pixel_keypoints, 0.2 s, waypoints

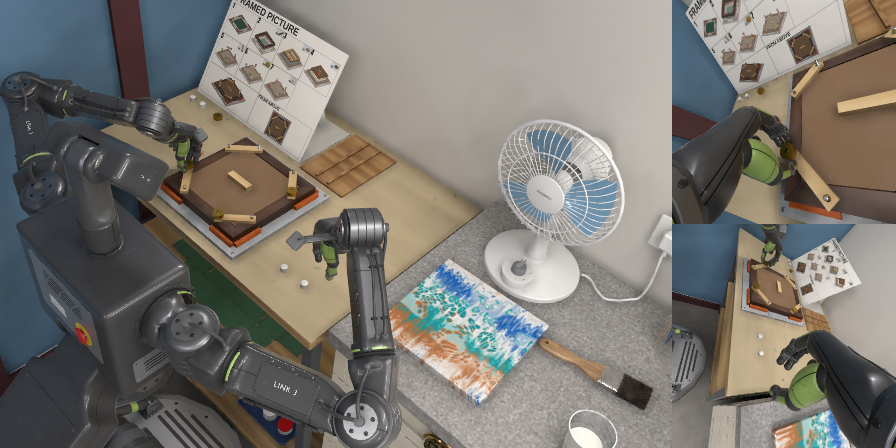R -18 76 1342, -8 71 70, -27 -69 67, 31, tips 15 24 124, 23 70 125, 6 70 125, -10 41 66, -21 39 59. L -355 -148 1722, -7 71 70, -31 65 -69, 25, tips 15 -27 124, 24 -67 125, 6 -67 125, -10 -40 66, -21 -39 60. Base. Camera 1191, 8 -71 -70

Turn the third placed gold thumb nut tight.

R494491500493574500486545500t500500500i501500500m499500500r500500500l499500499 L350347500351414502355400499t500497500i500505500m500504500r500500500l500500500 B500500500
